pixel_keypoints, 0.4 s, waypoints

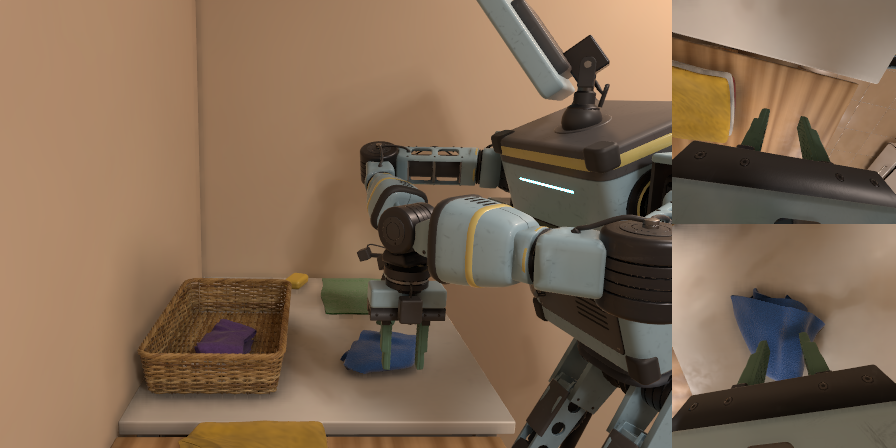R 101 212 1161, -28 94 20, -6 -22 97, 42. L 102 208 843, -2 97 22, 100 1 5, 40. Base. Camera 1337, 3 -97 -22

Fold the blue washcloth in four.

R558565435547659436542640439 L569590500 B500500500
